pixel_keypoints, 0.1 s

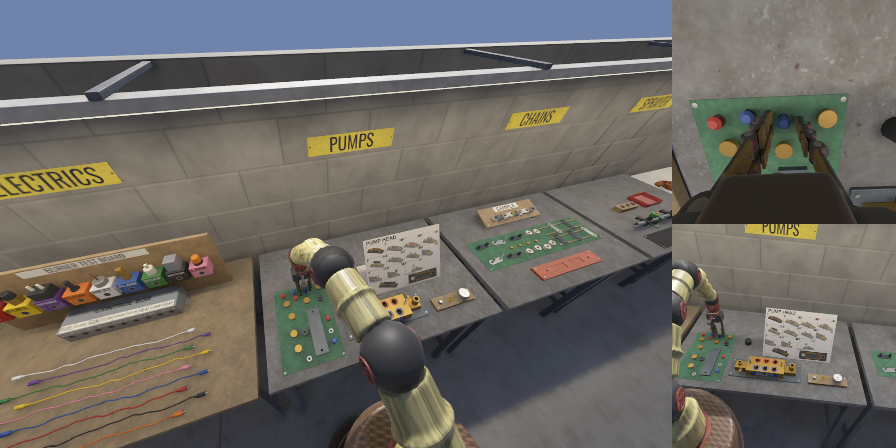R -159 330 1138, 0 72 69, 96 -20 21, 34. Base. Camera 1056, 0 -72 -69

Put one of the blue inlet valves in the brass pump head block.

R465575500465596501471594498 B500500500
